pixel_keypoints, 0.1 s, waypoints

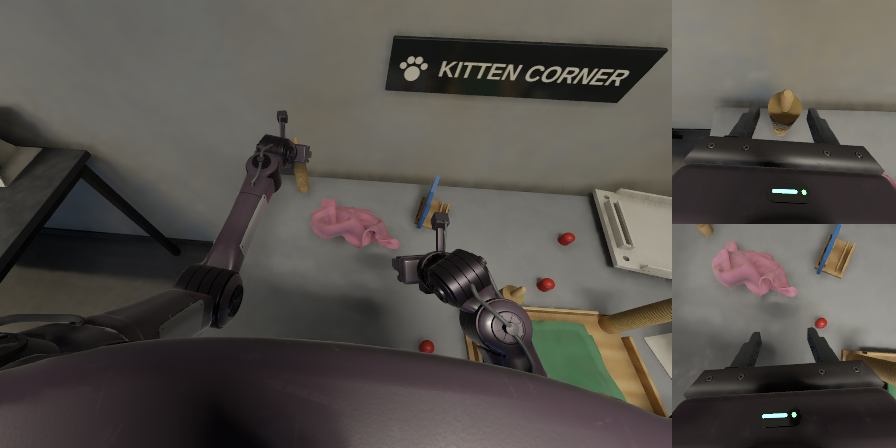R 171 85 607, -4 3 100, 100 -7 4, 66. L -123 -222 854, 10 -23 97, 99 13 -8, 68. Base. Camera 801, 0 -52 -85

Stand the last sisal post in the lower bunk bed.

R596566500 L452391544475395538452392538 B500500500
